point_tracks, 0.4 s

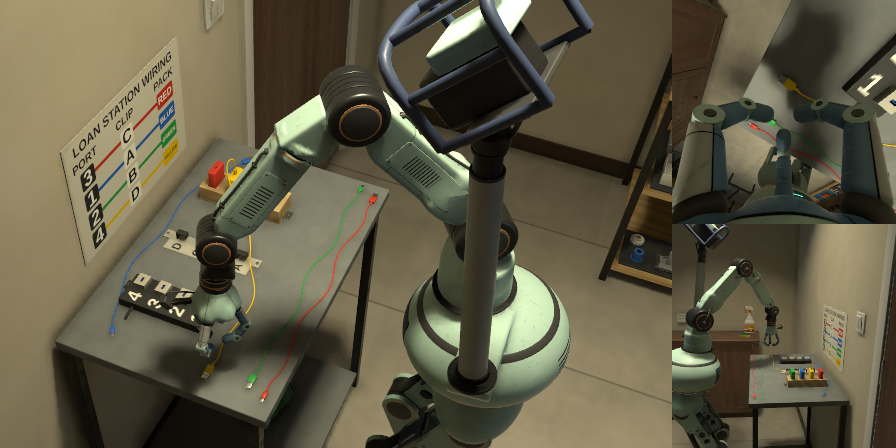R -233 228 1665, -10 79 60, 30 -55 78, 25, tips 0 -21 133, 18 10 133, -18 10 133. Base. Camera 1435, 5 -71 -70
0: (214.6, 295.4, 1.593)
1: (208.8, 349.8, 1.648)
2: (218.5, 334.1, 1.683)
3: (0.000, -0.021, 0.133)
4: (0.018, 0.010, 0.133)
5: (-0.018, 0.010, 0.133)
base: (0.000, 0.000, 0.000)

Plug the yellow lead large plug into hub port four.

0: (215.6, 314.2, 1.625)
1: (209.0, 366.8, 1.680)
2: (220.0, 351.5, 1.715)
4: (0.018, 0.011, 0.133)
5: (-0.018, 0.011, 0.133)
